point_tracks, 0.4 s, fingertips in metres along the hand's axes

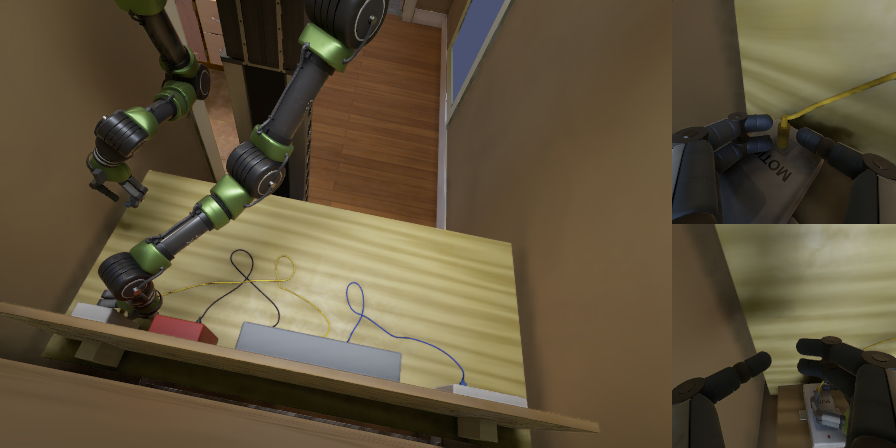R -563 -58 903, -13 68 72, 98 19 0, 24, tips 0 -21 130, 12 20 130, -12 20 131. L -537 219 852, -73 36 59, 68 49 55, 22, tips 0 21 129, 12 -19 131, -12 -18 131. Base. Camera 955, 10 -49 -87
0: (107.6, 165.1, 0.816)
1: (115.3, 199.7, 0.903)
2: (131.5, 202.9, 0.903)
3 thumb: (0.000, -0.021, 0.130)
4 index: (0.012, 0.020, 0.130)
5 middle: (-0.012, 0.020, 0.131)
10: (139.7, 299.6, 0.781)
11: (129.8, 313.2, 0.863)
12: (112.6, 307.4, 0.840)
13 thumb: (0.000, 0.021, 0.129)
14 index: (0.012, -0.019, 0.131)
15 middle: (-0.012, -0.018, 0.131)
base: (0.000, 0.000, 0.000)

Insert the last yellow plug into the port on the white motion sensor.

0: (107.6, 164.9, 0.816)
1: (115.3, 199.5, 0.903)
2: (131.5, 202.7, 0.903)
4 index: (0.012, 0.021, 0.131)
10: (139.5, 299.2, 0.781)
11: (130.1, 312.9, 0.864)
12: (111.9, 306.8, 0.839)
13 thumb: (0.000, 0.022, 0.130)
14 index: (0.012, -0.020, 0.130)
15 middle: (-0.012, -0.020, 0.130)
base: (0.000, 0.000, -0.001)
